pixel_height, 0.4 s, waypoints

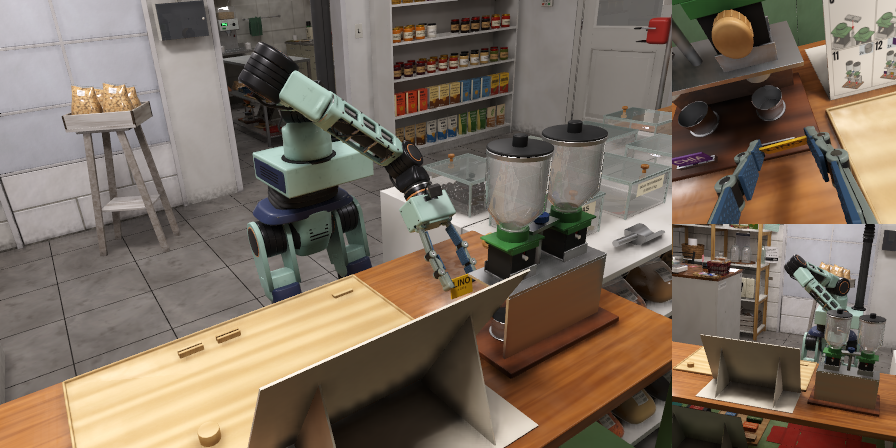R 211 552 936, 32 71 -63, -86 -6 -50, 56. Base. Camera 647, -3 41 91, 100 8 0

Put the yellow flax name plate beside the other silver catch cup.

R470285077496501497491 B500500500
